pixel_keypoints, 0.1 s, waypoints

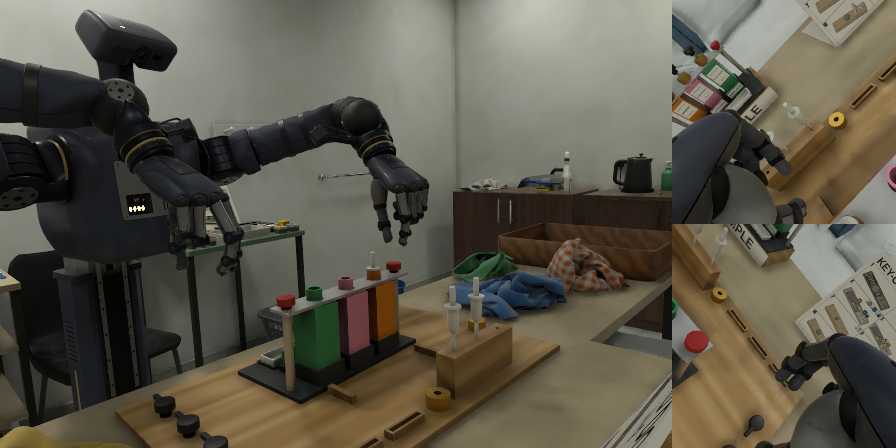R -166 46 614, 5 99 14, 90 2 -44, 55, tips 15 12 124, 24 82 125, 6 82 125, -10 40 66, -21 39 60. L 97 19 796, 5 99 12, -51 -8 86, 13, tips 15 -27 124, 16 -66 125, 6 -44 69, -10 -40 62, -21 -40 57. Base. Camera 1153, -5 -99 -14

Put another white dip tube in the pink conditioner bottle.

R360410499345551499392556499 L584405462580518460591521464t500500500i500500500m500500505r500500502l500500501
